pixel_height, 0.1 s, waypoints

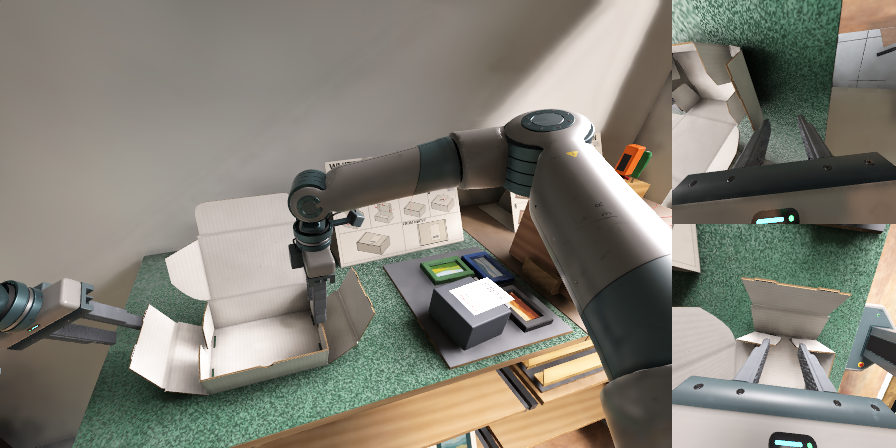R -40 487 454, 0 100 1, 27 1 -96, 53. L -407 483 389, 27 84 47, -87 42 -25, 50. Base. Camera 576, 0 53 85, 100 0 0

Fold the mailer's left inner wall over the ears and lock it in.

R316310074498500499496 L122329092500501500500 B500500500
